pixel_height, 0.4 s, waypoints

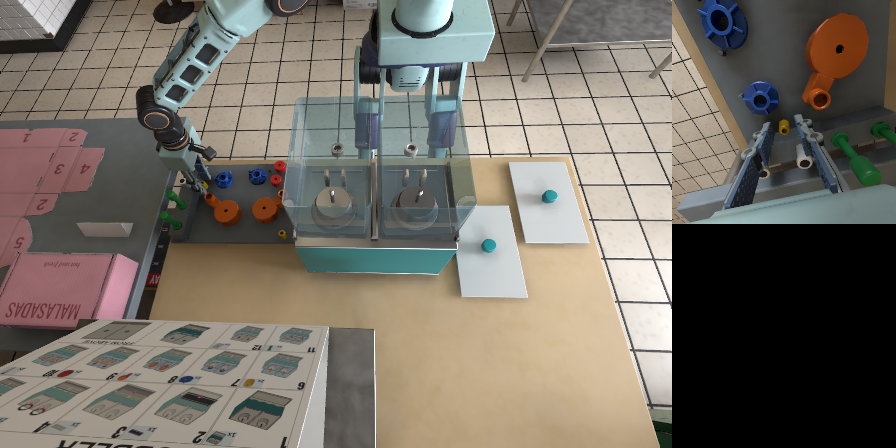R -434 744 481, -12 99 0, -5 0 -100, 38. Base. Camera 780, -7 91 41, 100 7 0

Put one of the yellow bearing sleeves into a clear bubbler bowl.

R201181037500500500462 B500500500
